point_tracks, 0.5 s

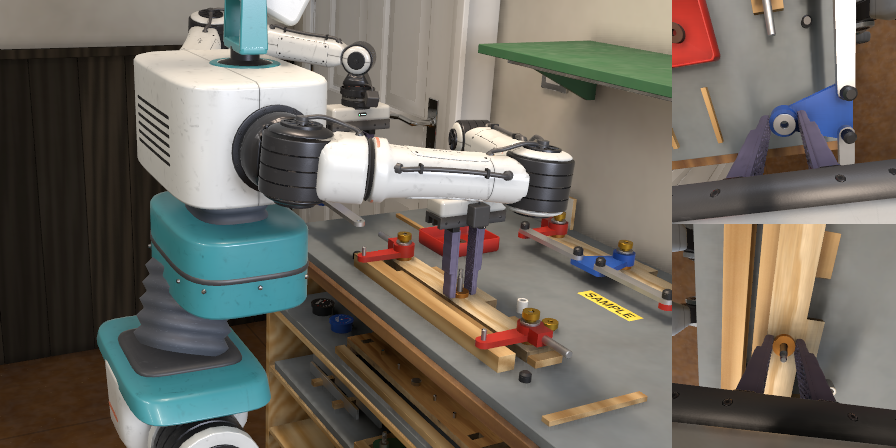R 211 108 1508, -3 95 31, 90 -11 43, 31. L 37 -81 1822, -3 95 32, -90 11 -43, 39. Base. Camera 623, 3 -95 -32
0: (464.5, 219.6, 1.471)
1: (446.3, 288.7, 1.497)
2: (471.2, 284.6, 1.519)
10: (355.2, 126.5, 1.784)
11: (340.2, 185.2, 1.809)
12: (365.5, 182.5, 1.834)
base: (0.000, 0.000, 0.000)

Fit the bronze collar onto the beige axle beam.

0: (464.4, 219.3, 1.469)
1: (443.4, 289.1, 1.493)
2: (474.8, 283.6, 1.520)
10: (355.5, 125.8, 1.783)
11: (342.3, 184.2, 1.811)
12: (363.3, 182.1, 1.831)
